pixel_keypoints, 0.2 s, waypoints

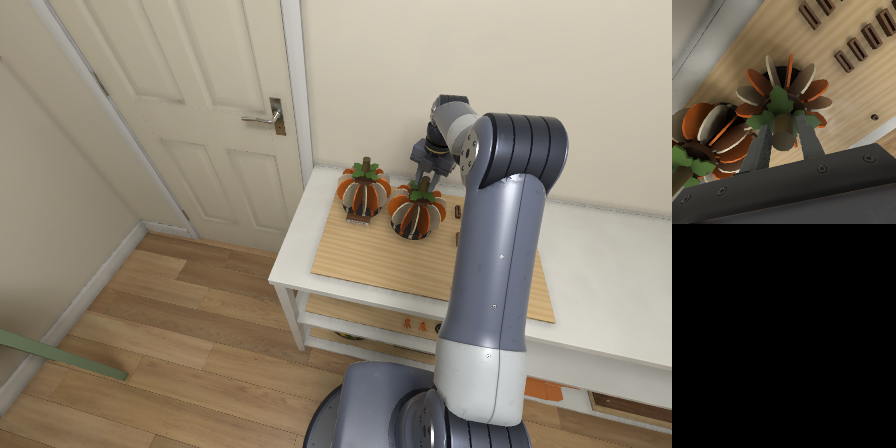R 256 -116 819, 0 61 79, 76 51 -40, 34. Base. Camera 1588, 0 -61 -79

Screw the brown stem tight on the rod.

R599388499580435493594442507 B500500500
